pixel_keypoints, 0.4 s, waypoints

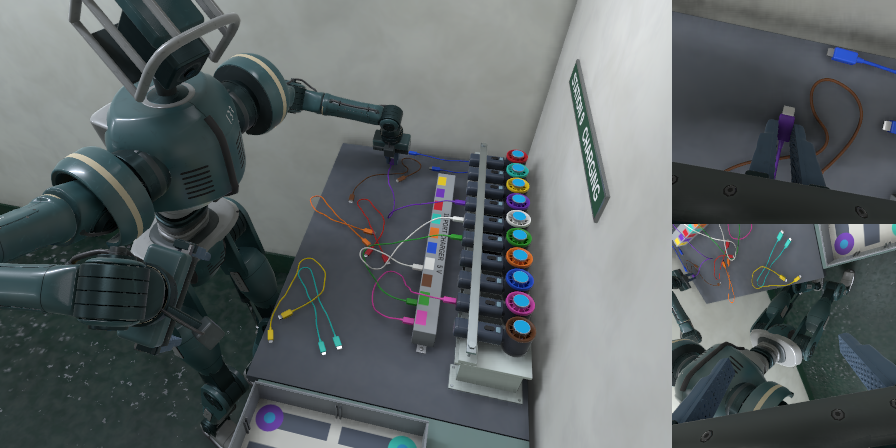R -205 100 680, 4 17 98, -29 94 -15, 110. L 184 -209 1622, 12 47 88, 96 19 -23, 14. Base. Camera 1012, -1 -72 -69

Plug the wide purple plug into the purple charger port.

R315604500 L560356443568399440564394443 B500500500
